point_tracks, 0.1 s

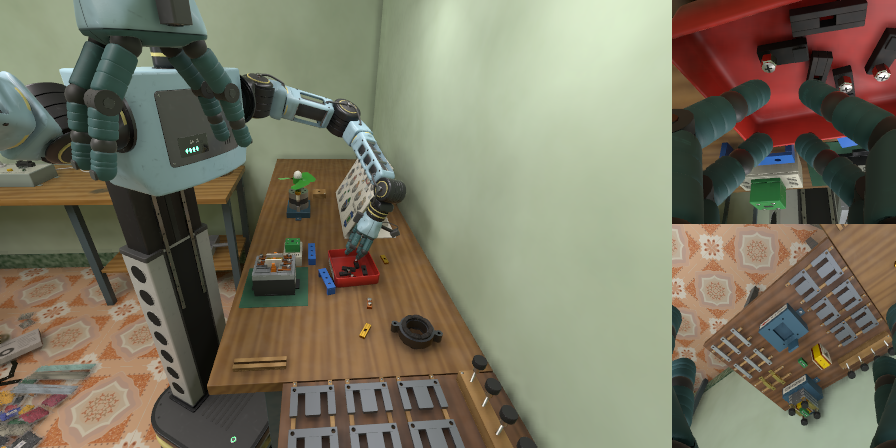R -152 -76 288, -3 88 48, 58 -38 72, 112, tips 19 -66 131, 19 66 131, -19 66 132, -19 -66 131. L 55 81 944, -42 78 47, -11 47 -88, 15, tips 19 16 131, 19 -15 131, -19 -15 131, -19 15 131. Base. Camera 582, 3 -88 -48
0: (135.9, -19.3, 0.231)
1: (90.9, 157.2, 0.241)
2: (230.4, 130.4, 0.336)
3: (0.019, -0.066, 0.131)
4: (0.019, 0.066, 0.131)
5: (-0.019, 0.066, 0.132)
6: (-0.019, -0.066, 0.131)
10: (371.5, 218.6, 0.888)
11: (352.6, 252.5, 0.929)
12: (353.3, 246.3, 0.959)
13: (0.019, 0.016, 0.131)
14: (0.019, -0.015, 0.131)
15: (-0.019, -0.015, 0.131)
16: (-0.019, 0.015, 0.131)
base: (0.000, 0.000, 0.000)

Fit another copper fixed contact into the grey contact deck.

0: (136.1, -19.2, 0.231)
1: (91.2, 157.3, 0.241)
2: (230.6, 130.4, 0.336)
3: (0.019, -0.066, 0.132)
6: (-0.019, -0.065, 0.131)
10: (372.5, 218.8, 0.871)
11: (357.5, 256.6, 0.901)
12: (354.4, 250.1, 0.931)
16: (-0.019, 0.016, 0.131)
